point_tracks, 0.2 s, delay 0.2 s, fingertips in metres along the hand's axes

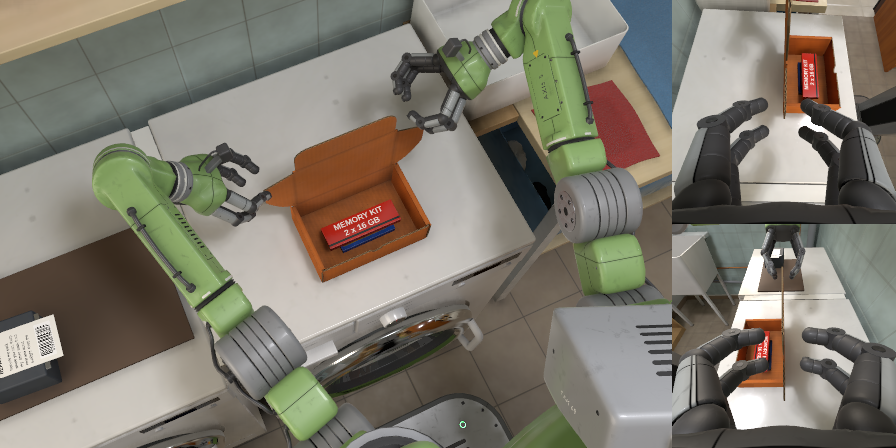R 112 -188 1169, -79 52 33, -42 -85 33, 36, tips 19 -26 130, 18 26 130, -18 25 130, -18 -26 131. L -140 -59 1182, 61 2 79, 41 84 -35, 36, tips 18 26 147, 18 -26 147, -18 -26 147, -18 26 147. Base. Camera 1274, 0 -37 -93
0: (465.5, 65.2, 1.130)
1: (410.9, 122.0, 1.159)
2: (395.7, 95.1, 1.178)
3 thumb: (0.019, -0.026, 0.130)
4 index: (0.018, 0.026, 0.130)
5 middle: (-0.018, 0.025, 0.130)
6 ring: (-0.018, -0.026, 0.131)
10: (194.8, 182.6, 1.087)
11: (256.6, 201.6, 1.173)
12: (244.1, 174.0, 1.192)
13 thumb: (0.018, 0.026, 0.147)
14 index: (0.018, -0.026, 0.147)
15 middle: (-0.018, -0.026, 0.147)
16 ring: (-0.018, 0.026, 0.147)
base: (0.000, 0.000, 0.000)

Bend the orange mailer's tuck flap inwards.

0: (462.7, 66.0, 1.131)
1: (408.6, 122.9, 1.161)
2: (393.5, 96.3, 1.180)
5 middle: (-0.018, 0.026, 0.130)
6 ring: (-0.018, -0.025, 0.130)
10: (194.8, 182.6, 1.087)
11: (256.7, 201.8, 1.172)
12: (244.1, 173.8, 1.192)
13 thumb: (0.018, 0.026, 0.146)
16 ring: (-0.018, 0.026, 0.146)
